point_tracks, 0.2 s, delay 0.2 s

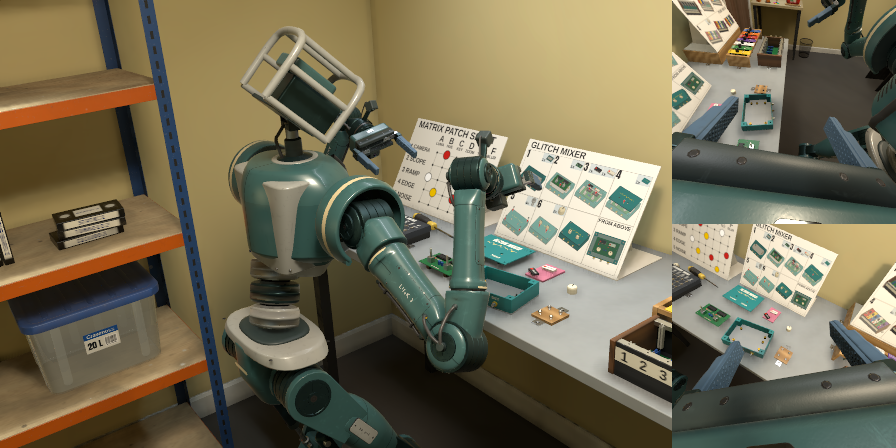R 346 -60 1379, 53 13 84, 83 -29 -48, 110. L 147 -159 1732, 56 60 -57, -83 39 -40, 110. Base. Camera 828, -9 -93 -37
0: (486.5, 182.4, 1.279)
1: (477.2, 203.0, 1.410)
2: (538.5, 182.9, 1.348)
10: (365.4, 134.7, 1.801)
11: (372.2, 169.1, 1.706)
12: (413.2, 151.0, 1.758)
base: (0.000, 0.000, 0.000)

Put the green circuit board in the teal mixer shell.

0: (486.2, 182.2, 1.279)
1: (476.9, 202.8, 1.411)
2: (538.2, 182.7, 1.348)
10: (365.2, 134.7, 1.801)
11: (372.0, 169.0, 1.707)
12: (413.0, 150.9, 1.759)
base: (0.017, -0.045, -0.005)
